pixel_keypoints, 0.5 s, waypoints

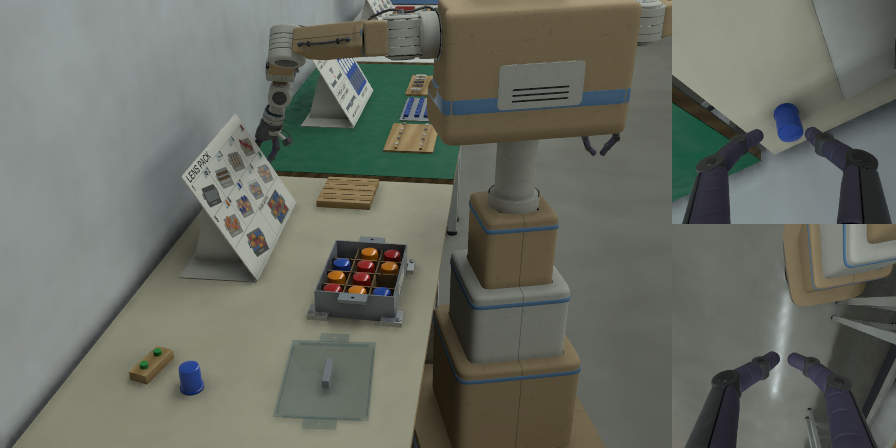R 742 -208 2152, 3 89 46, -99 -3 12, 8, tips 0 -13 146, 0 12 146. L -221 -175 2210, -30 78 55, -64 27 -72, 48, tips 0 33 146, 0 -32 147. Base. Camera 933, -4 -89 -46

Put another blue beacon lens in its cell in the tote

R765329500766389500752389500i500500500 L426359503407415502422401507t500500500i500500500
